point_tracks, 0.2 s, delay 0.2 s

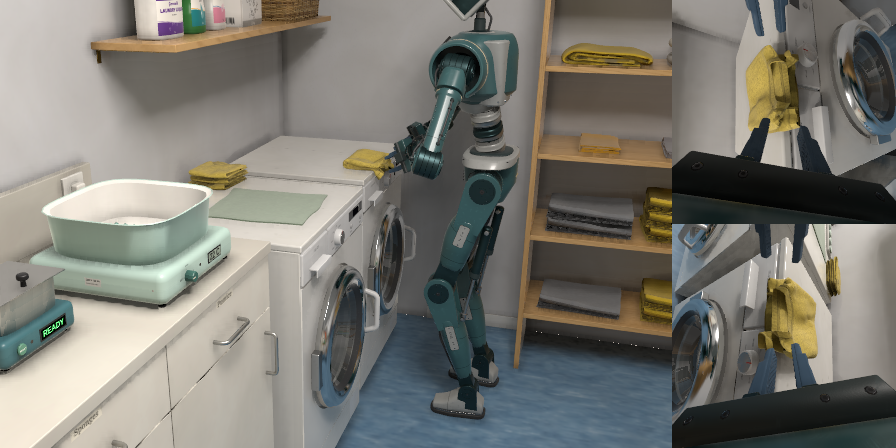R 237 -275 2830, -83 55 -10, -47 -79 -39, 22. L 196 -215 2690, -55 24 80, 32 95 -6, 39. Base. Camera 703, 0 -95 -32
0: (423.9, 133.0, 2.843)
1: (400.3, 154.7, 2.838)
2: (395.4, 145.5, 2.822)
10: (410.9, 152.4, 2.594)
11: (392.4, 170.6, 2.688)
12: (387.1, 155.1, 2.691)
base: (0.000, 0.000, 0.000)

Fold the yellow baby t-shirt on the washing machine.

0: (423.2, 129.4, 2.832)
1: (399.7, 151.8, 2.834)
2: (393.8, 142.0, 2.823)
10: (410.9, 154.8, 2.595)
11: (392.5, 172.9, 2.691)
12: (386.9, 154.9, 2.694)
